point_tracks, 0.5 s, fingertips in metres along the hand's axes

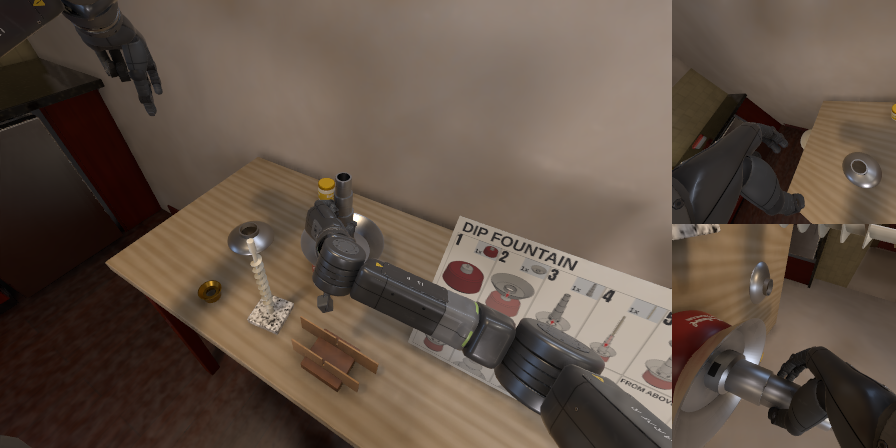R 10 -9 677, 50 -25 83, -84 -36 40, 40, tips 15 18 124, 24 73 125, 6 73 125, -10 43 56, -22 42 51. L -324 -224 534, -2 71 71, 36 66 -66, 70, tips 15 -4 124, 24 -89 126, 6 -89 126, -10 -40 66, -21 -39 60. Base. Head 11 45. Camera 661, 0 -71 -71
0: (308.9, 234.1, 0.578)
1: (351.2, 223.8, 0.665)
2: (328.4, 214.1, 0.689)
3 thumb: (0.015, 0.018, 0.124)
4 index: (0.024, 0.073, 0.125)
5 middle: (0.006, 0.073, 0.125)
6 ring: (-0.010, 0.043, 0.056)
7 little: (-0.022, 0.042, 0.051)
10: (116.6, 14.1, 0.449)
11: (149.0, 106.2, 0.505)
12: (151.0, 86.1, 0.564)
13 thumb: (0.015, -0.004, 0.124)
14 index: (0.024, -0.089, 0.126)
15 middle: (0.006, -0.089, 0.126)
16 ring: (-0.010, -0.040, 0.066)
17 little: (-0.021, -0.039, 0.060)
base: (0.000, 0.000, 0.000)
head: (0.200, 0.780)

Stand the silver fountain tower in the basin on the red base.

0: (308.8, 233.8, 0.577)
1: (352.8, 224.1, 0.663)
2: (327.0, 213.2, 0.690)
3 thumb: (0.015, 0.014, 0.125)
4 index: (0.024, 0.078, 0.126)
5 middle: (0.006, 0.078, 0.125)
6 ring: (-0.010, 0.044, 0.055)
7 little: (-0.021, 0.042, 0.051)
10: (116.5, 14.0, 0.449)
11: (148.9, 106.2, 0.504)
12: (151.0, 86.0, 0.563)
13 thumb: (0.015, -0.003, 0.125)
14 index: (0.024, -0.090, 0.125)
